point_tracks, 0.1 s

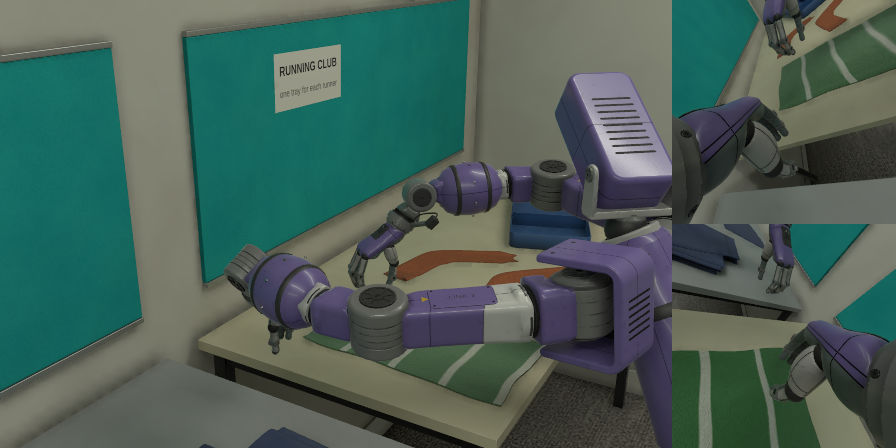R 90 136 1664, 2 94 34, -96 11 -26, 44, tips 15 18 124, 21 76 125, 4 76 125, -12 77 122. L -110 230 1484, 2 94 34, -26 33 -91, 43, tips 14 -18 124, 21 -76 125, 4 -77 125, -12 -77 122. Base. Camera 823, -2 -94 -34
0: (375.3, 233.5, 1.623)
1: (388.6, 282.0, 1.672)
2: (361.7, 285.8, 1.656)
3: (0.015, 0.018, 0.124)
4: (0.021, 0.076, 0.125)
5: (0.004, 0.076, 0.125)
6: (-0.012, 0.077, 0.122)
10: (277.4, 283.8, 1.443)
11: (274.5, 346.6, 1.455)
12: (285.0, 331.6, 1.513)
13: (0.014, -0.018, 0.124)
14: (0.021, -0.076, 0.125)
15: (0.004, -0.077, 0.125)
16: (-0.012, -0.077, 0.122)
base: (0.000, 0.000, 0.000)

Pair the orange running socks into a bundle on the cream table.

0: (375.3, 233.6, 1.623)
1: (388.7, 282.0, 1.672)
2: (361.7, 285.8, 1.656)
3: (0.015, 0.017, 0.124)
6: (-0.012, 0.076, 0.122)
10: (277.4, 283.8, 1.443)
11: (274.5, 346.7, 1.455)
12: (285.0, 331.6, 1.513)
13: (0.015, -0.018, 0.124)
14: (0.021, -0.076, 0.126)
base: (0.017, -0.029, -0.051)
